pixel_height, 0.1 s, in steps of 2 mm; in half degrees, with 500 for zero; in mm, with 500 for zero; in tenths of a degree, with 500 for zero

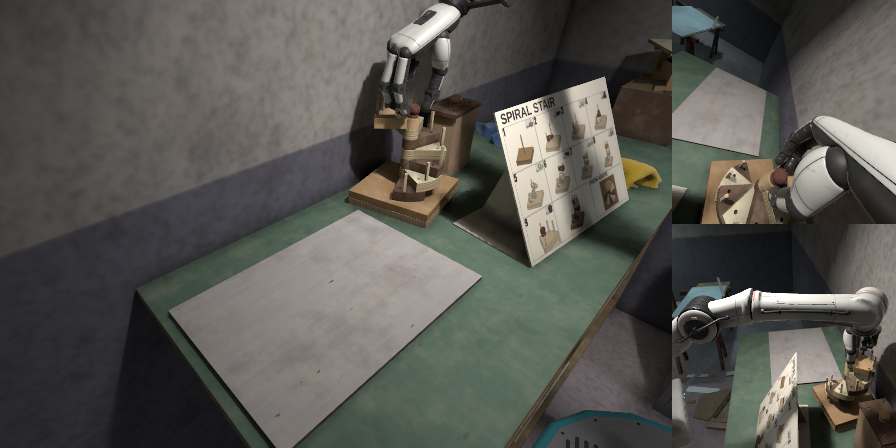R 168 265 844, 0 100 0, -93 0 -36, 36, tips 21 38 177, 34 95 178, 8 96 178, -14 57 94, -30 55 84. Base. Camera 1349, 0 56 83, 100 1 0

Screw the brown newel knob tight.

R414104542500500500491t500506500i500494501m501495500r500500500l501500500 B500500500
